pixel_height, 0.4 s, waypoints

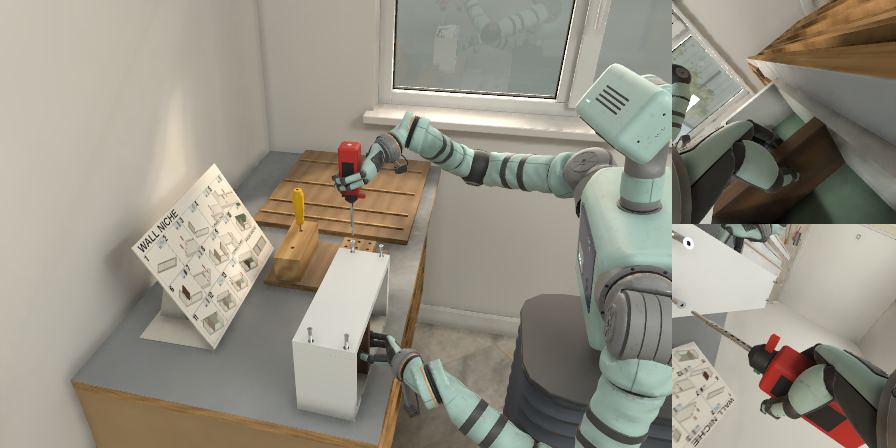R -9 544 1057, -93 36 9, -10 1 -100, 15, tips 15 18 106, 18 50 100, 4 41 91. L 27 832 853, -95 18 27, -27 -1 -96, 11, tips 13 -28 104, 20 -52 105, 6 -52 105. Base. Camera 912, -1 52 85, 100 2 0

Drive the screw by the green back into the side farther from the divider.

R336180368500500500485t503539487i499481491m501487486 L355349074500500500489t507459472i497524488m498522487
